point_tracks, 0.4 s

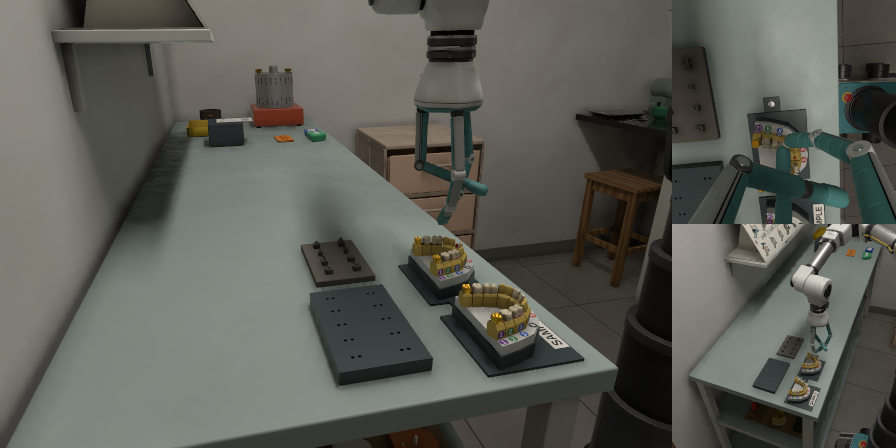R 146 -14 665, 2 93 37, 93 12 -35, 33, tips 0 54 154, 7 4 200, -7 3 200. Base. Camera 311, -1 -93 -36
0: (445.2, 126.7, 0.621)
1: (420.8, 211.0, 0.674)
2: (459.0, 215.2, 0.655)
3: (0.000, 0.054, 0.154)
4: (0.007, 0.004, 0.200)
5: (-0.007, 0.003, 0.200)
base: (0.000, 0.000, 0.000)

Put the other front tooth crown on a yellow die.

0: (461.9, 135.8, 0.599)
1: (443.0, 218.9, 0.663)
2: (468.9, 230.4, 0.622)
3: (0.000, 0.053, 0.155)
4: (0.004, 0.002, 0.199)
5: (-0.004, 0.004, 0.199)
